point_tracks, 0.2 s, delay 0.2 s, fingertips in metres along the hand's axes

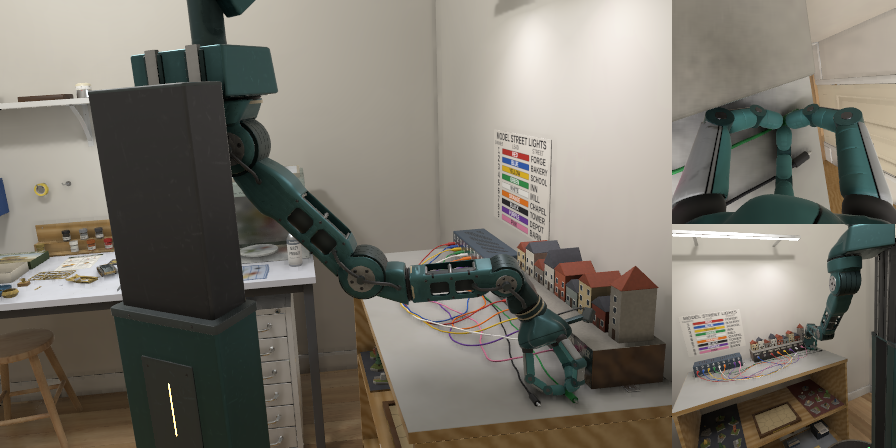R 427 310 1005, 29 90 -34, -65 -8 -76, 7, tips 0 -11 137, 10 6 137, -11 6 136. Base. Camera 572, -7 -97 -24
0: (540.9, 328.9, 1.046)
1: (570.4, 390.7, 1.015)
2: (565.6, 393.0, 0.995)
3 thumb: (0.000, -0.011, 0.137)
4 index: (0.010, 0.006, 0.137)
5 middle: (-0.011, 0.006, 0.136)
base: (0.000, 0.000, 0.000)

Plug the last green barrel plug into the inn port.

0: (540.9, 331.0, 1.047)
1: (569.6, 393.1, 1.014)
2: (566.1, 394.8, 0.999)
3 thumb: (0.000, -0.008, 0.134)
4 index: (0.005, 0.003, 0.133)
5 middle: (-0.007, 0.004, 0.133)
